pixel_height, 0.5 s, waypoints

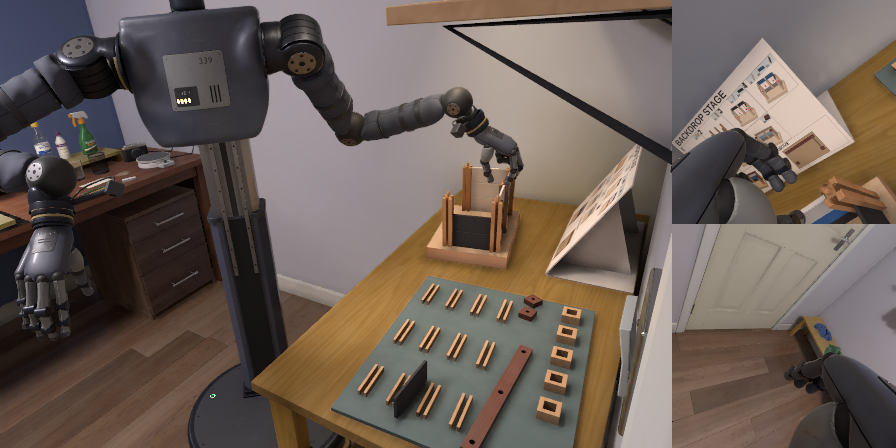R -467 412 641, 0 100 0, 12 0 -99, 96, tips 15 -12 123, 21 106 124, 4 106 125, -13 107 122, -28 104 102. L 379 428 1127, 8 98 16, -92 1 39, 25, tips 15 -27 125, 24 -67 126, 6 -67 126, -10 -40 65, -22 -39 59. Base. Camera 664, -4 42 91, 100 9 0

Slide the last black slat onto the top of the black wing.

R074308253500500500500 L475224191499511501501t500501500i500499500m500500500r500500501l500500500
